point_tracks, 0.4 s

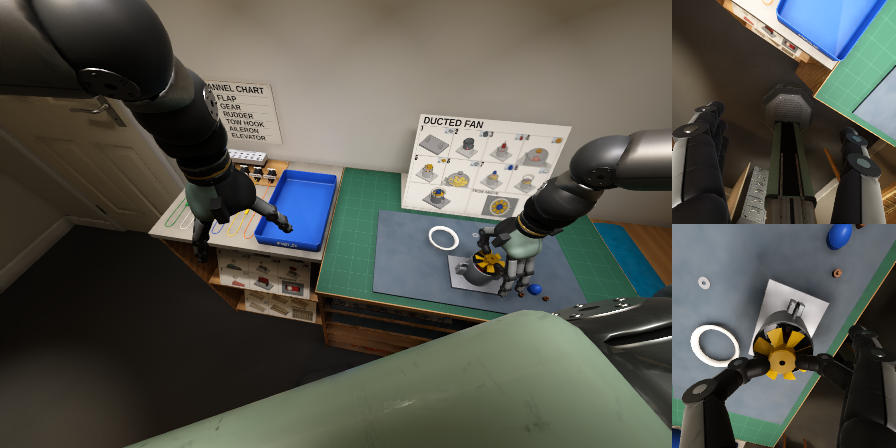R 390 93 587, 0 59 81, 26 78 -57, 25, tips 0 -24 128, 23 79 145, 0 19 131, -23 78 145. L -165 21 425, 0 61 79, 96 -22 17, 126, tips 0 76 145, 23 -74 147, 0 -74 147, -23 -74 147. Base. Camera 1470, 0 -61 -79
0: (520.3, 233.4, 0.490)
1: (484.2, 252.2, 0.600)
2: (495.4, 267.6, 0.575)
3: (0.000, -0.024, 0.128)
4: (0.023, 0.079, 0.145)
5: (0.000, 0.019, 0.131)
6: (-0.023, 0.078, 0.145)
10: (218.3, 185.8, 0.330)
11: (284.3, 225.6, 0.437)
12: (201.8, 244.1, 0.412)
13: (0.000, 0.076, 0.145)
14: (0.023, -0.074, 0.147)
15: (0.000, -0.074, 0.147)
16: (-0.023, -0.074, 0.147)
base: (0.000, 0.000, 0.000)

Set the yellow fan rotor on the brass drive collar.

0: (517.8, 235.3, 0.496)
1: (484.3, 256.1, 0.602)
2: (491.6, 266.2, 0.585)
3: (0.000, -0.019, 0.126)
5: (0.000, 0.011, 0.127)
6: (-0.023, 0.079, 0.145)
10: (218.4, 185.8, 0.330)
11: (284.2, 225.6, 0.438)
12: (201.8, 244.0, 0.412)
